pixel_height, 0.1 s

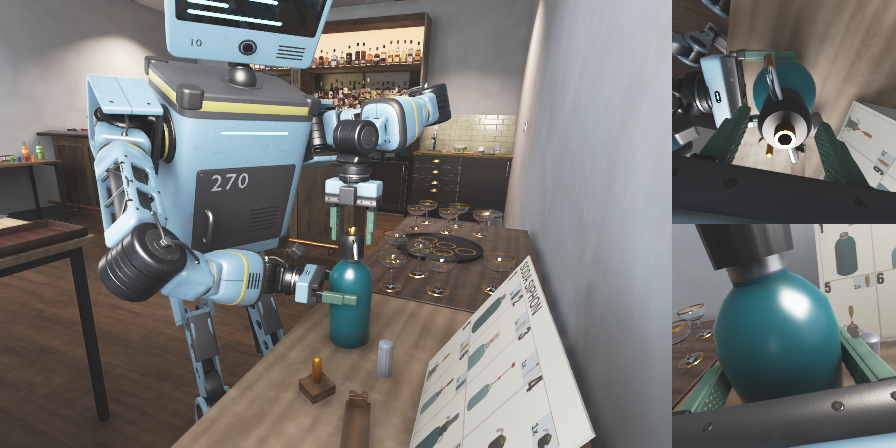R 47 355 756, 99 7 -13, -13 1 -99, 94. L 40 231 756, 0 100 1, 93 0 -37, 67. Base. Camera 480, 1 26 97, 100 -2 0

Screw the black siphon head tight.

R352288125500500500490 L352229264500479500500
